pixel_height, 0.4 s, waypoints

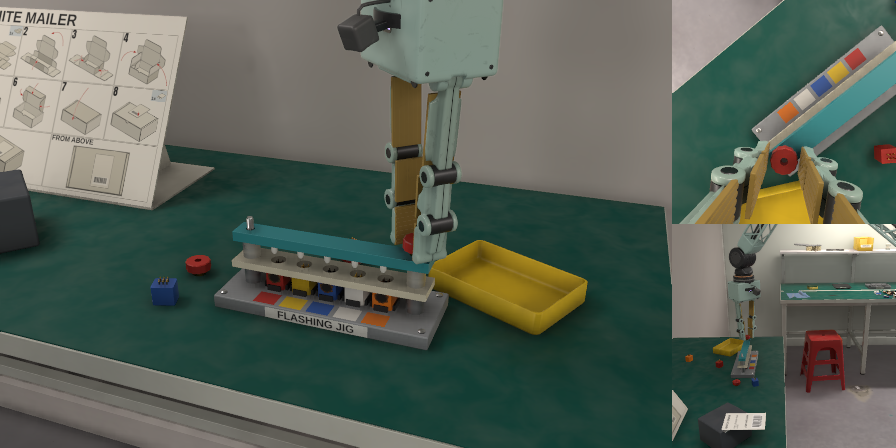R 81 304 643, 0 100 0, -38 0 93, 36. Camera 416, 0 42 91, 100 1 0

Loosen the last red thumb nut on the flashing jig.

R417228112500575500500
